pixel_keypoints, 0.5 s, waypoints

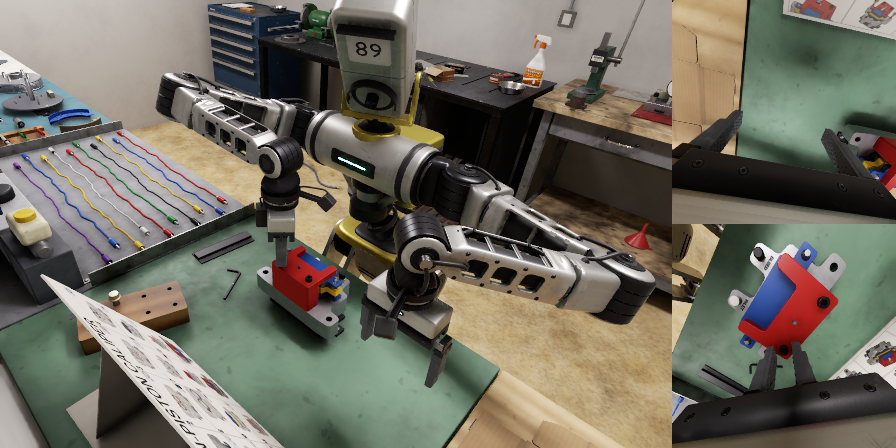R -107 61 830, -6 83 56, 12 56 -82, 22. L 94 196 645, -5 83 56, -73 -41 54, 110. Base. Camera 664, 6 -83 -56

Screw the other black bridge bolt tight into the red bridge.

R444467500436542487455550515 L572604501528656501597730501 B500500500
